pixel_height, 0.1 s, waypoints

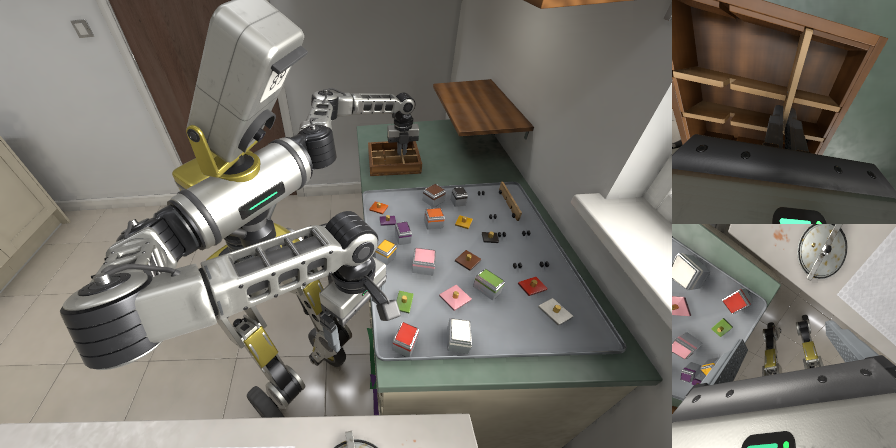R -8 546 337, 0 100 0, -68 0 -74, 110. L 195 720 1155, 0 100 0, 100 0 -3, 5. Base. Camera 753, -6 67 74, 100 8 0

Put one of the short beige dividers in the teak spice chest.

R355319208 L401155031501500501495 B499500500
